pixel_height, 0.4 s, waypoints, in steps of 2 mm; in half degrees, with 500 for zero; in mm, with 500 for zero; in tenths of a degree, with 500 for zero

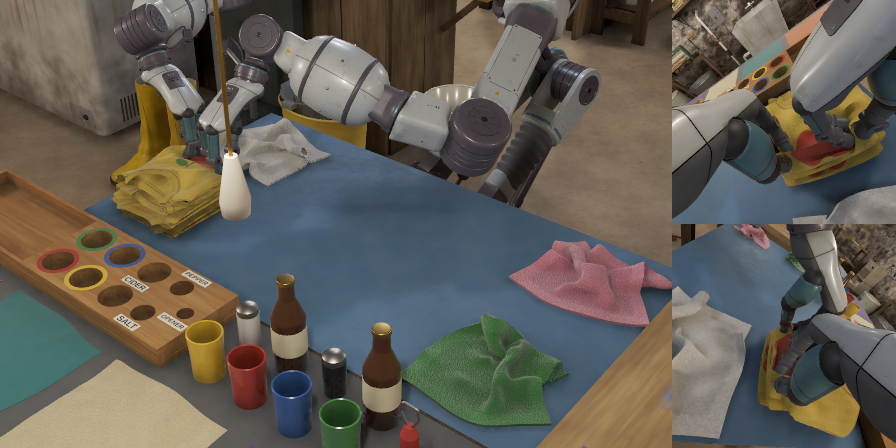R -321 932 1716, 2 100 -1, 56 -2 -83, 0, tips 23 50 152, 30 72 155, 6 69 154. L -244 928 1638, 0 100 0, 58 0 81, 1, tips 19 -47 152, 30 -68 154, 6 -69 153. Base. Camera 1805, -2 55 84, 100 3 0

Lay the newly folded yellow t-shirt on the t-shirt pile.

R189144436500500500518t498487502i499506500m500510501 L226161438500500500514t503508502i500490501m500492501
